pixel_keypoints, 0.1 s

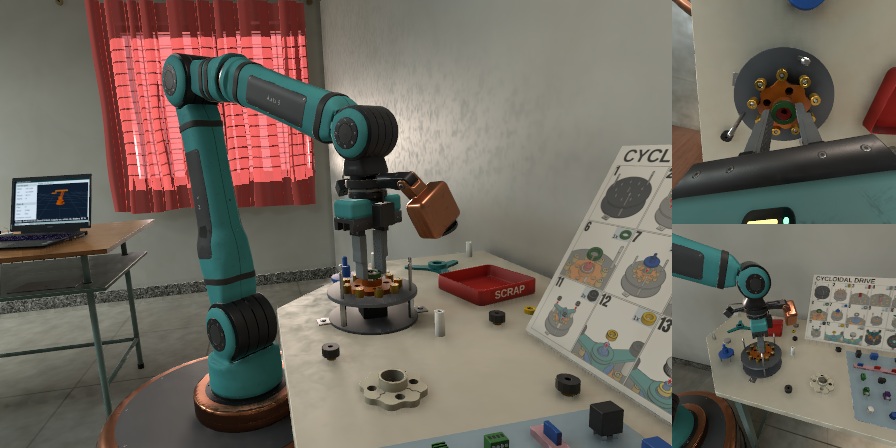R 59 75 716, 6 98 17, 76 -16 63, 33. Camera 282, -6 -98 -17

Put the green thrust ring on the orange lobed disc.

R531460499526570504543562495
